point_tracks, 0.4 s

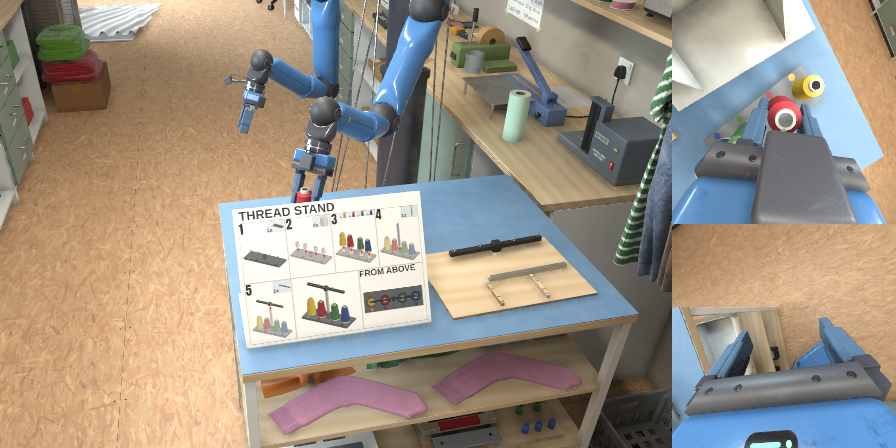R -310 -325 2119, -31 92 25, -19 -32 93, 94. L -77 -57 1572, -23 96 13, -88 -26 39, 43. Base. Camera 1836, 2 -84 -54
0: (252.0, 90.8, 2.089)
1: (243.1, 128.8, 2.066)
2: (241.4, 122.8, 2.172)
10: (314.9, 152.5, 1.557)
11: (293.0, 196.8, 1.584)
12: (315.0, 203.1, 1.560)
base: (0.000, 0.000, 0.000)

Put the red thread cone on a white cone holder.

0: (252.2, 90.7, 2.089)
1: (243.3, 128.6, 2.066)
2: (241.6, 122.7, 2.172)
10: (314.9, 154.2, 1.559)
11: (294.7, 198.8, 1.585)
12: (313.2, 204.2, 1.564)
